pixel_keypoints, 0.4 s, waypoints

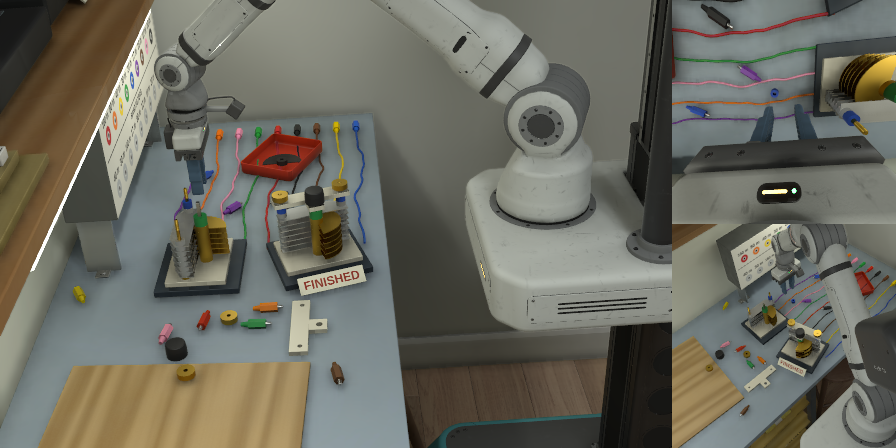R -248 -75 1741, 7 85 52, 0 52 -86, 30. Base. Camera 924, -6 -85 -52

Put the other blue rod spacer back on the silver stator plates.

R360384527371460526368480526
